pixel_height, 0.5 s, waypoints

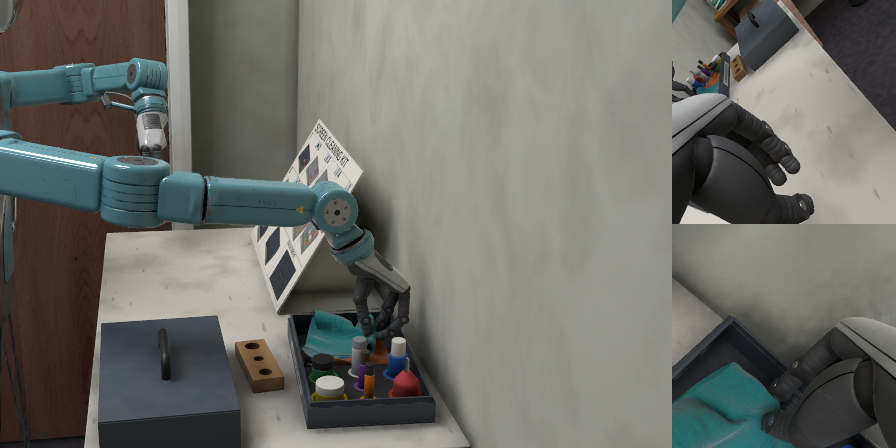R 78 620 1296, -14 99 -2, 98 14 14, 2, tips 13 37 124, 22 52 126, 4 56 125. L -356 529 1753, 0 100 0, -33 0 94, 20, tips 16 -29 124, 21 -64 125, 4 -64 125. Base. Camera 665, 1 33 95, 100 -3 0

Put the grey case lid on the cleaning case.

R370314069500500500514t503494500i499510499m500506501 L150181136500500500501t500500500i500500500m500500500
